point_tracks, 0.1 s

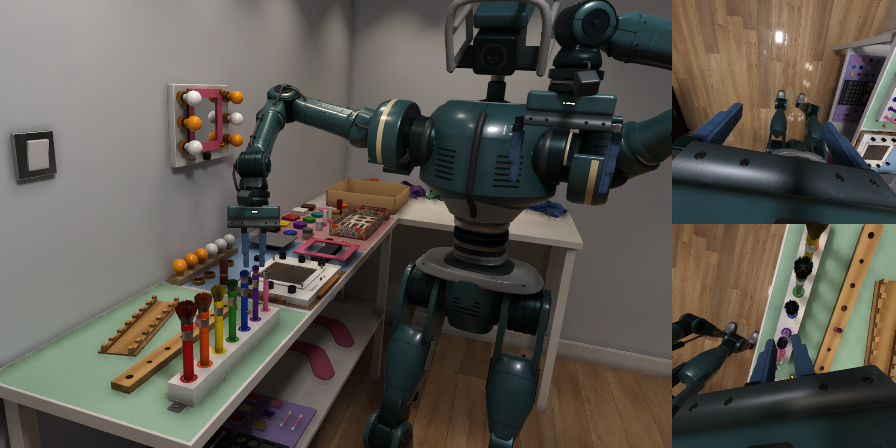R -177 81 1077, 1 100 -2, -99 0 -17, 22. L 322 -67 726, -5 96 27, -88 -18 44, 110. Base. Camera 556, 5 -96 -27
0: (252.8, 205.1, 1.079)
1: (262.9, 260.5, 1.080)
2: (243.3, 260.8, 1.073)
10: (571.3, 92.2, 0.693)
11: (510.0, 171.5, 0.755)
12: (606.2, 183.5, 0.697)
base: (0.000, 0.000, 0.000)

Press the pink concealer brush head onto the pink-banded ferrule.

0: (239.1, 201.3, 1.074)
1: (249.1, 256.9, 1.076)
2: (229.4, 257.2, 1.070)
10: (571.2, 92.4, 0.693)
11: (510.0, 171.6, 0.755)
12: (606.1, 183.7, 0.697)
